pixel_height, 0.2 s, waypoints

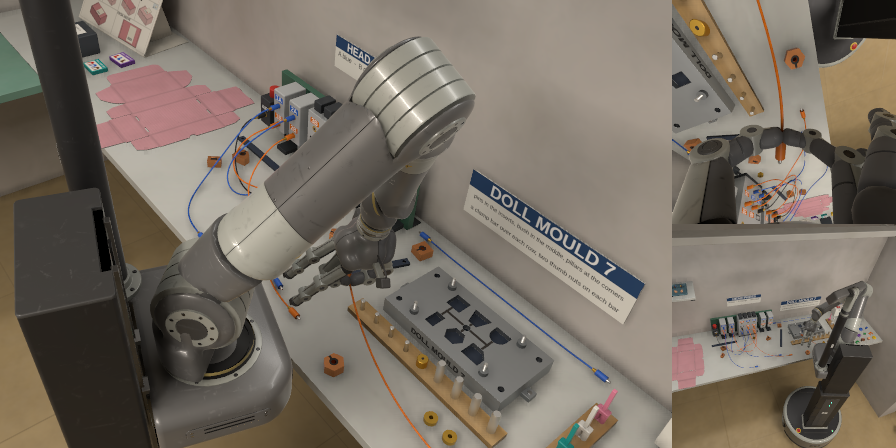R 82 926 885, -17 97 17, -95 -12 -28, 0, tips 0 -14 158, 30 113 166, 0 7 160, -30 113 166. Base. Camera 1107, 4 66 75, 100 -6 0

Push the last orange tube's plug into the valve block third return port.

R332258192501509502500t500509495i500499501m500486491r500499501 B500500500
